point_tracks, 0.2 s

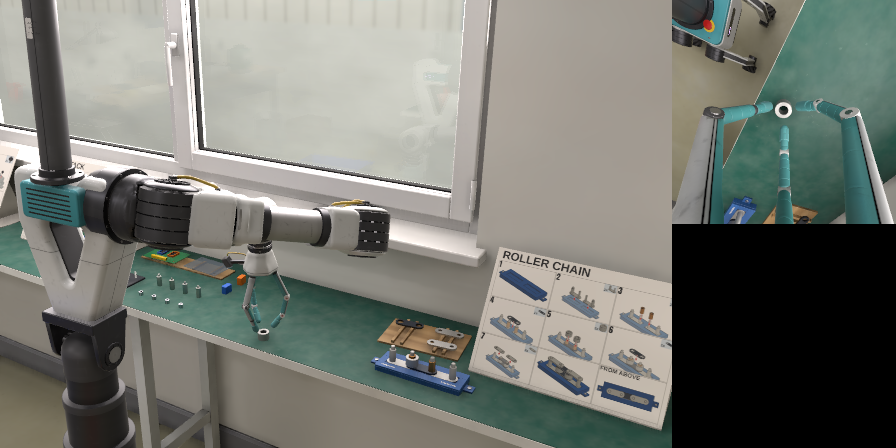R -185 251 1740, 0 94 35, 51 -30 81, 40, tips 0 -27 200, 23 13 200, -22 13 200. Base. Camera 893, 1 -94 -35
0: (260.2, 279.2, 1.698)
1: (254.7, 327.2, 1.716)
2: (268.7, 317.3, 1.764)
3: (0.000, -0.027, 0.200)
4: (0.023, 0.013, 0.200)
5: (-0.022, 0.013, 0.200)
base: (0.000, 0.000, 0.000)

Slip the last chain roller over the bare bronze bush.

0: (260.0, 280.5, 1.700)
1: (254.4, 328.3, 1.718)
2: (268.4, 318.4, 1.767)
4: (0.022, 0.013, 0.200)
